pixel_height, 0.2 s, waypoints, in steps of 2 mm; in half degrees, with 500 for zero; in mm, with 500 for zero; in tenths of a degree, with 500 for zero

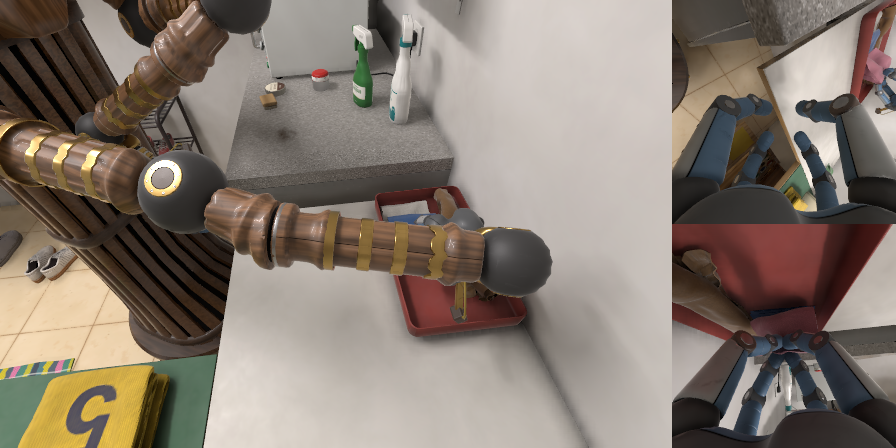R 175 509 412, -5 71 70, -66 -55 51, 9, tips 0 -15 178, 12 -4 177, -1 14 178, -12 3 177. L -329 534 535, 65 74 -17, 69 -48 55, 53, tips 0 36 179, 36 0 179, 0 -37 179, -36 0 179. Base. Camera 1419, -4 74 68, 100 5 0

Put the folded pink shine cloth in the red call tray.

R432243453497500500491t500509495i490503494m501488493r511497494 L213214443500500500499t500500500i500500500m500500500r500500500 B500500500
